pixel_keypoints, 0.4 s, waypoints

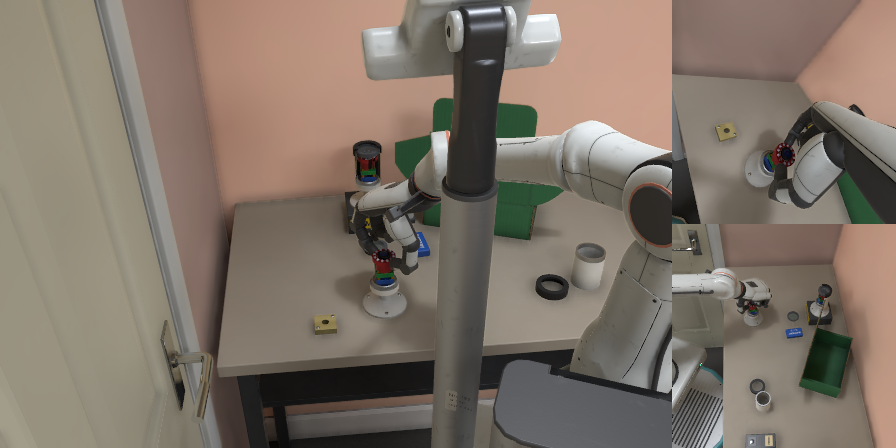R 90 70 1241, 5 83 56, -64 -40 65, 21, tips 24 37 154, 24 95 156, 9 64 89, -14 61 79, -31 60 72. Base. Camera 854, -5 -83 -56

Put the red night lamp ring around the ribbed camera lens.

R547473500557565498539547502t499494503i499507502m500499506r500497504l501497503
